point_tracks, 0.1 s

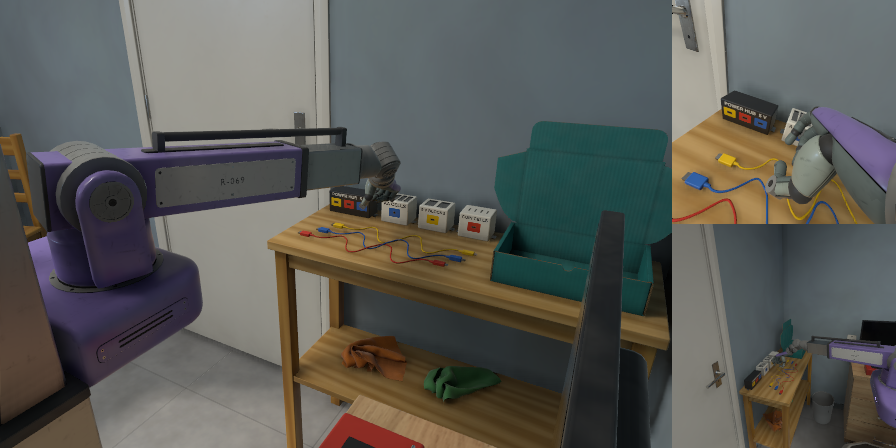R 89 -56 1293, -31 72 63, 53 -42 74, 12, tips 17 26 104, 17 69 106, 6 37 87, -9 31 79, -18 32 71. Base. Camera 531, -1 -93 -38
0: (384.6, 167.2, 1.218)
1: (365.3, 204.6, 1.281)
2: (370.9, 200.0, 1.305)
3: (0.017, 0.026, 0.104)
4: (0.017, 0.069, 0.106)
5: (0.006, 0.037, 0.087)
6: (-0.009, 0.031, 0.079)
7: (-0.018, 0.032, 0.071)
base: (0.000, 0.000, 0.000)

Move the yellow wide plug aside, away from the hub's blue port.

0: (374.0, 171.2, 1.260)
1: (354.6, 209.1, 1.310)
2: (358.7, 205.0, 1.337)
6: (-0.009, 0.031, 0.078)
7: (-0.018, 0.033, 0.070)
